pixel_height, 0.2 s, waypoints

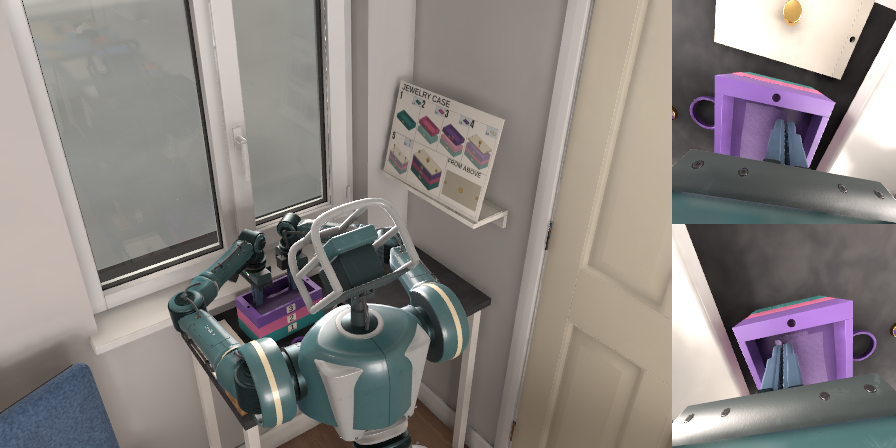R -157 1133 1509, -1 100 -1, 61 0 -79, 2. L -257 1133 1433, -1 100 0, -60 0 80, 2. Base. Camera 1240, -1 52 85, 100 2 0

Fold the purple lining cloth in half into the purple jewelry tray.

R291282105500501500498 L256298105500501500498 B500501500
